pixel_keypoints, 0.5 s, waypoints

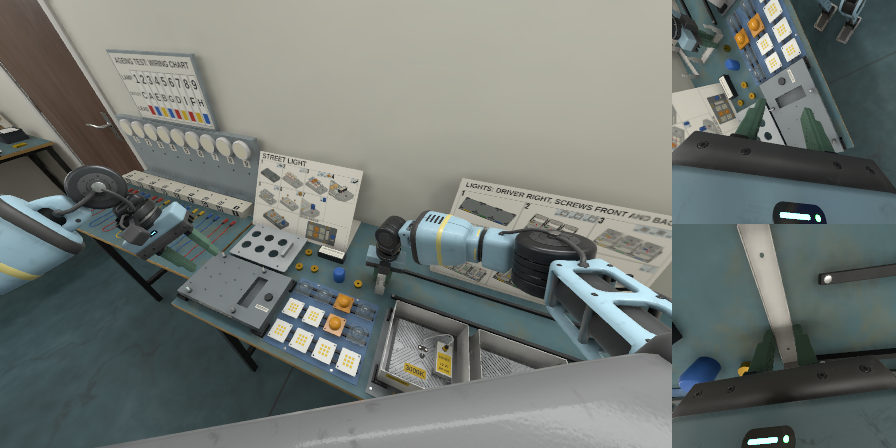R 149 178 738, 0 75 66, 96 19 -21, 27. L -297 75 495, 46 65 61, -81 59 -2, 50. Base. Head -8 42. Camera 638, 0 -74 -67

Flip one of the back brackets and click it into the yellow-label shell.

R553519407543559414549562421 L315497502 B500500500 E499499
